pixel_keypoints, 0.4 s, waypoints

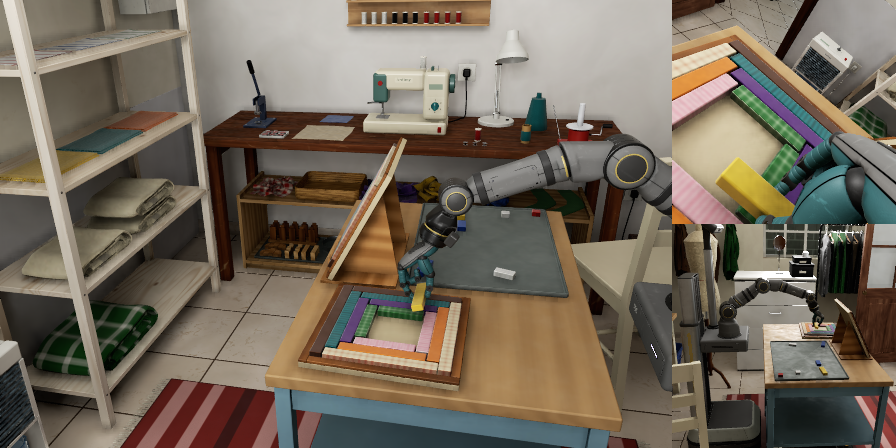R 171 144 1236, 22 95 21, -93 14 33, 10, tips 13 23 104, 13 54 105, 6 38 53. Base. Camera 702, -3 -91 -40

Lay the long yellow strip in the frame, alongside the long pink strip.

R556551461576636461567638458t501512497i502487496m500500500 B500500500
